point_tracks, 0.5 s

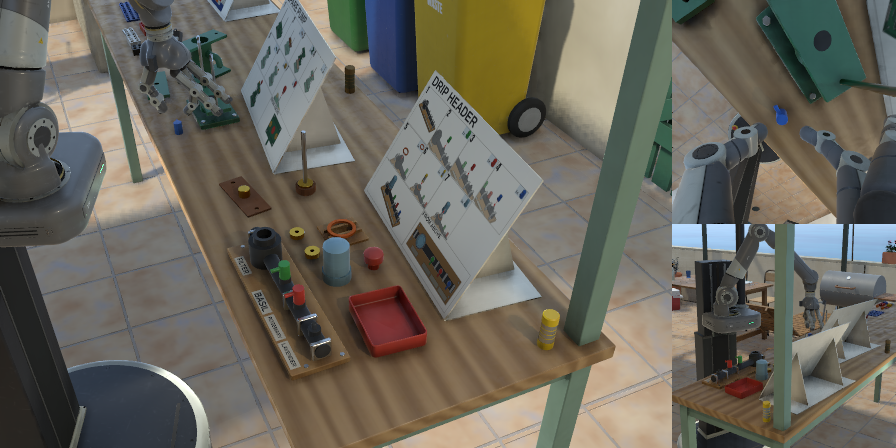R -387 -283 1816, 6 80 59, 97 10 -24, 43, tips 0 -34 175, 30 125 157, 0 32 178, -30 124 157. Base. Camera 942, -1 -80 -60
0: (164.0, 58.3, 1.744)
1: (161.8, 104.0, 1.823)
2: (185.8, 105.8, 1.808)
3: (0.000, -0.034, 0.175)
4: (0.030, 0.125, 0.157)
5: (0.000, 0.032, 0.178)
6: (-0.030, 0.124, 0.157)
base: (0.000, 0.000, 0.000)

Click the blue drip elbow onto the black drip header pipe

0: (166.6, 72.7, 1.768)
1: (164.2, 117.3, 1.847)
2: (188.2, 119.0, 1.832)
3: (0.000, -0.035, 0.175)
4: (0.030, 0.124, 0.157)
